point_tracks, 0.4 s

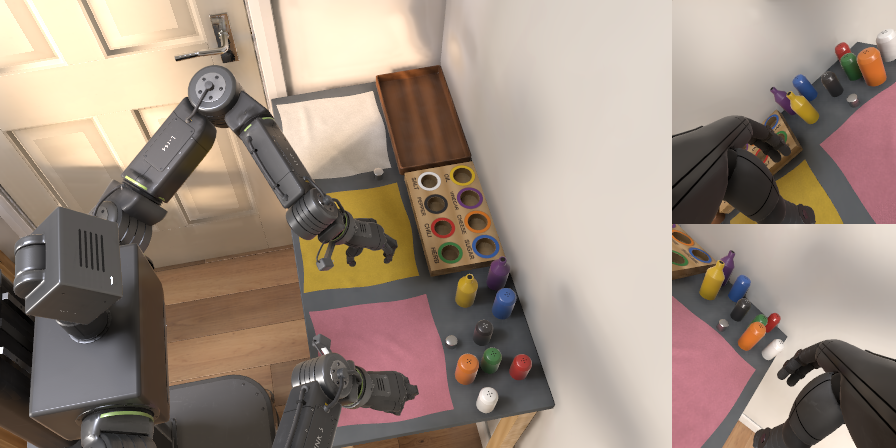R 83 294 1148, 6 53 85, 99 -17 4, 54, tips 13 6 105, 20 71 106, 5 73 105, -9 34 55, -18 33 50. L 66 68 1308, 6 52 85, -98 17 -4, 54, tips 13 -5 105, 20 -71 106, 5 -73 105, -8 -34 56, -18 -33 50. Base. Camera 1311, -6 -52 -85
0: (383.9, 371.8, 1.047)
1: (362.3, 399.5, 1.147)
2: (404.8, 391.9, 1.150)
3: (0.013, 0.006, 0.105)
4: (0.020, 0.071, 0.106)
5: (0.005, 0.073, 0.105)
6: (-0.009, 0.034, 0.055)
7: (-0.018, 0.033, 0.050)
10: (367.9, 226.5, 1.206)
11: (350.2, 261.5, 1.307)
12: (387.6, 254.9, 1.310)
13: (0.013, -0.005, 0.105)
14: (0.020, -0.071, 0.106)
15: (0.005, -0.073, 0.105)
16: (-0.008, -0.034, 0.056)
17: (-0.018, -0.033, 0.050)
base: (0.000, 0.000, 0.000)

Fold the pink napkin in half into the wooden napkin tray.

0: (386.3, 370.9, 1.142)
1: (367.3, 395.8, 1.243)
2: (404.6, 389.7, 1.245)
3: (0.013, 0.008, 0.105)
4: (0.020, 0.070, 0.106)
5: (0.005, 0.071, 0.105)
6: (-0.008, 0.034, 0.056)
10: (366.5, 266.5, 1.251)
11: (350.8, 297.1, 1.353)
12: (385.1, 291.5, 1.354)
13: (0.013, -0.008, 0.105)
14: (0.020, -0.070, 0.106)
15: (0.005, -0.070, 0.105)
